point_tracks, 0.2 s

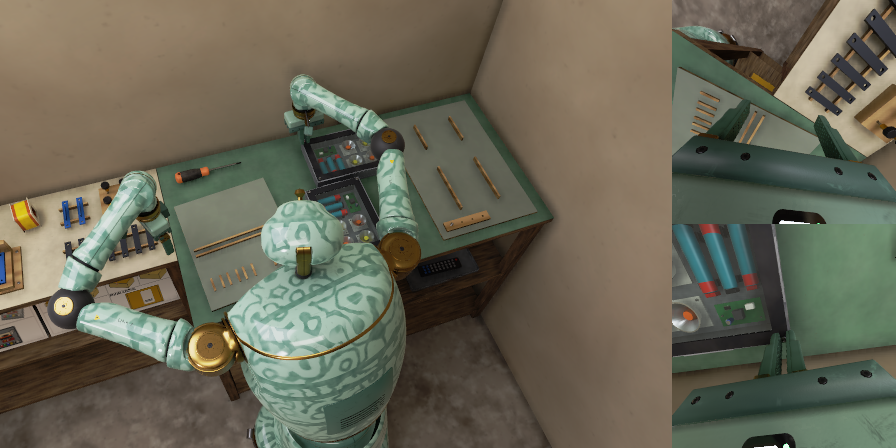R -99 -266 1678, -4 52 85, -92 32 -24, 8. L -462 35 1397, -5 54 84, -67 -64 37, 90. Base. Camera 2138, 5 -53 -85
0: (303.1, 111.4, 1.576)
1: (307.7, 136.9, 1.682)
2: (299.3, 139.5, 1.675)
10: (146.3, 211.0, 1.295)
11: (146.3, 222.9, 1.417)
12: (169.5, 250.5, 1.376)
base: (0.000, 0.000, 0.000)

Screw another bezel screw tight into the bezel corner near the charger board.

0: (303.0, 111.2, 1.576)
1: (307.8, 138.4, 1.678)
2: (299.1, 137.6, 1.678)
10: (146.2, 211.1, 1.295)
11: (146.2, 223.0, 1.417)
12: (169.5, 250.6, 1.376)
